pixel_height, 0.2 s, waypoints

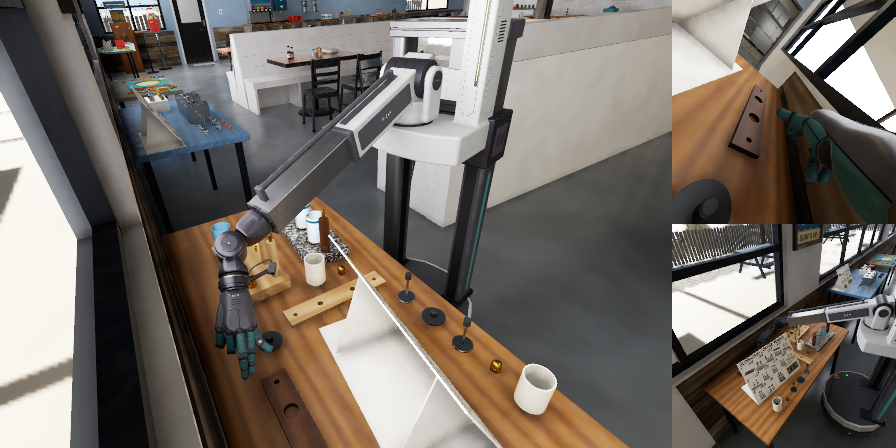R -208 621 488, 1 95 -31, 27 -30 -91, 1, tips 56 90 85, 19 106 118, 6 106 123, -8 32 79, -18 33 71. Base. Camera 683, -2 53 85, 100 4 0

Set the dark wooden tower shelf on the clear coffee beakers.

R261368064498501504499t468396534i499500500m500499500r500500499l500500500 B500500500
